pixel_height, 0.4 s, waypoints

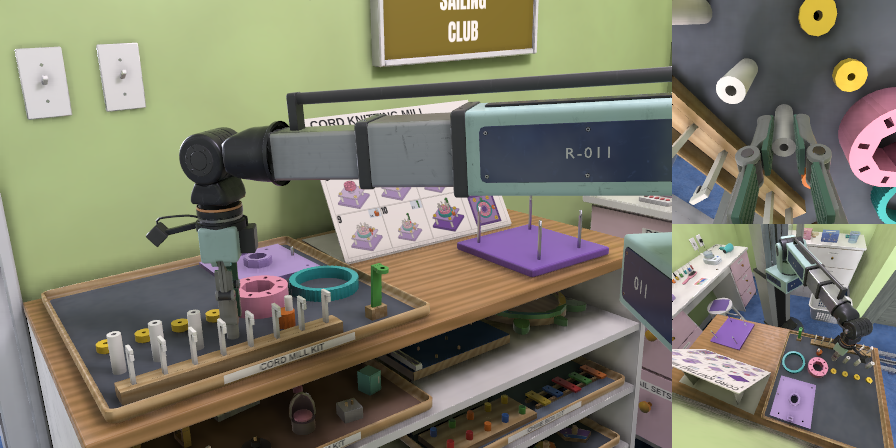R -173 374 860, 0 100 0, 2 0 100, 17. Base. Camera 421, -1 28 96, 100 5 0

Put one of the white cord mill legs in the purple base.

R227275100500500500484 B500500500
